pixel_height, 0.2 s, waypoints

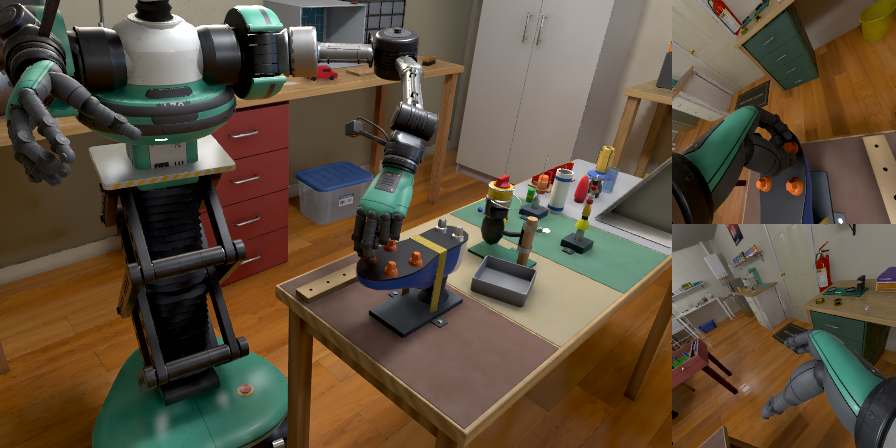R -254 205 557, 81 53 -25, -26 -6 -96, 96, tips 15 -12 123, 21 106 124, 4 106 125, -13 107 122, -28 104 102. L 82 444 769, -1 100 1, 45 -1 90, 21, tips 15 -29 125, 24 -64 125, 6 -65 126, -10 -40 63, -22 -39 59. Base. Camera 614, 2 46 89, 100 -5 0

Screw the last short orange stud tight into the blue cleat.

R099143409 L369246170500459499500t500500500i500501500m500500500r500500502l500501500 B500500500
